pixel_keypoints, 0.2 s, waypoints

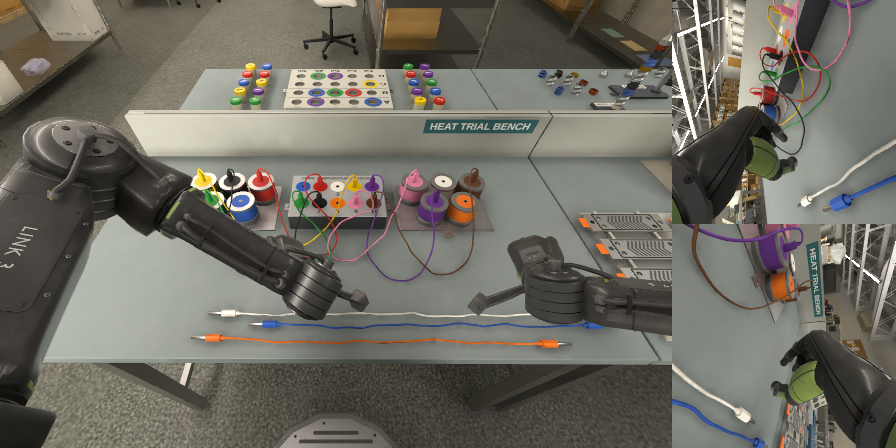R 392 97 599, 60 43 67, -5 -82 57, 16, tips 15 25 124, 15 68 126, 7 44 75, -10 40 66, -22 39 60. L -125 98 602, -57 46 68, -5 81 -59, 15, tips 15 -26 125, 15 -68 125, 6 -43 75, -10 -40 67, -21 -39 59. Base. Head 0 50. Camera 590, 0 -64 -77

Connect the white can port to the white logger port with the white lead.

R679566501704607485694577492t500500500i500500500m500500500r500500500l500500500 L456567503417608484422579491t500500500i500500500m500500500l500500500 B500500500
